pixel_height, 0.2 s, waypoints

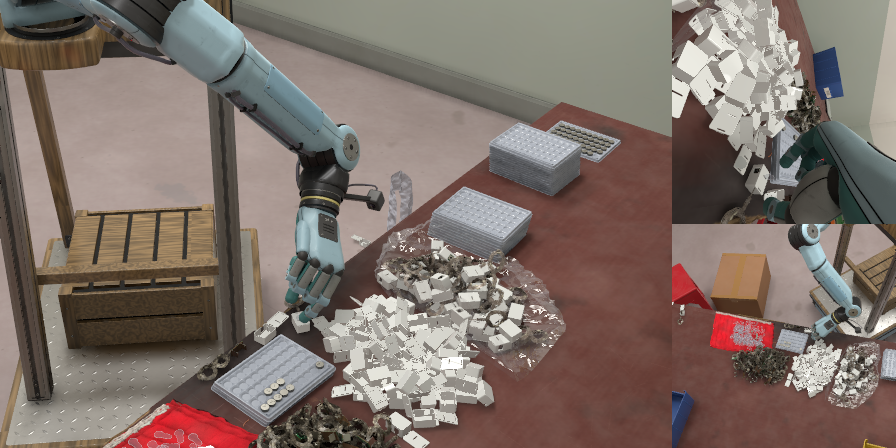R -41 861 1059, -46 84 -29, 39 -10 -92, 22, tips 15 22 124, 15 74 125, 6 43 74, -10 40 65, -21 39 59. Camera 901, 1 56 83, 100 -1 0

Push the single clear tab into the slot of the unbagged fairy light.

R297297050512500480503t500498500i500501500m500500500r500500501l500500500
